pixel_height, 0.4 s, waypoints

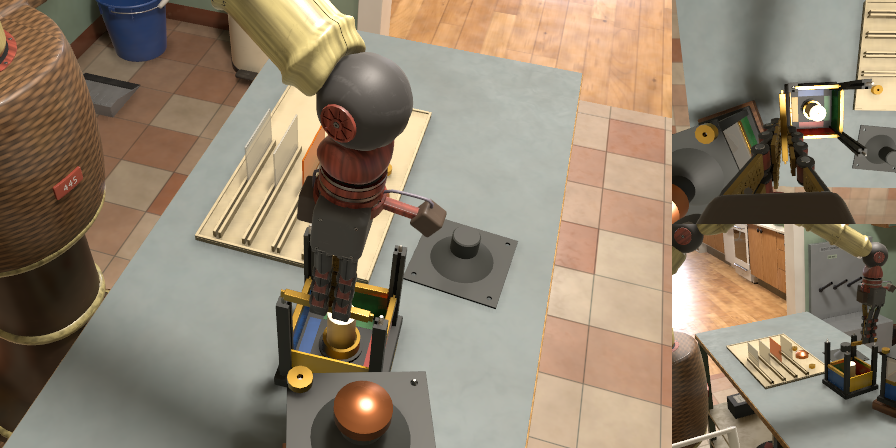R 11 657 512, -8 100 2, 25 0 97, 8. Base. Camera 881, 2 72 69, 100 -2 0

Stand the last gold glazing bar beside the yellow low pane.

R337290216500500502492 B500500500
